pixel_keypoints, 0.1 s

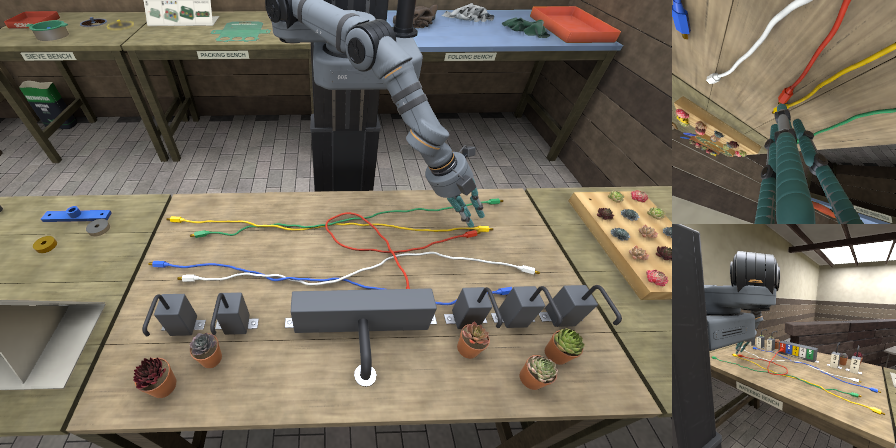R 372 -21 934, 57 59 57, -82 36 45, 28. Base. Camera 719, 0 -69 -72

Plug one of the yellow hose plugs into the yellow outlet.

R618445501643483501626493501
